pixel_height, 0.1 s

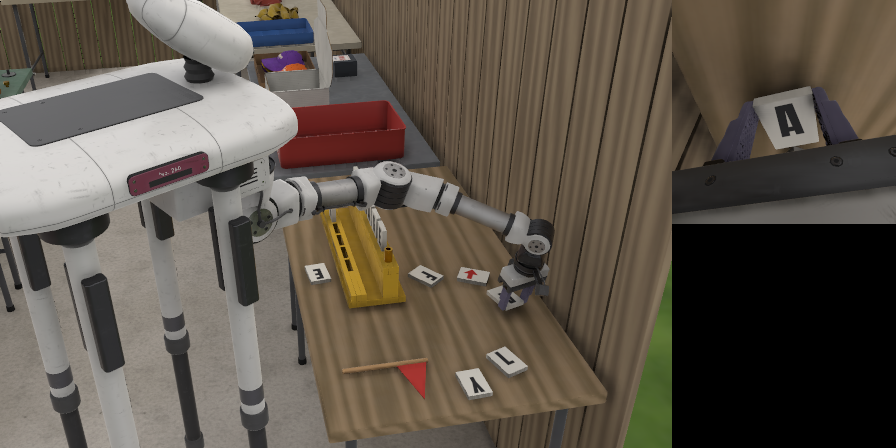R 424 1083 1452, -11 97 22, -90 0 -43, 55. Base. Camera 1120, -1 51 86, 100 2 0

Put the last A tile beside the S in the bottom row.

R512299039500500500490 B500500500
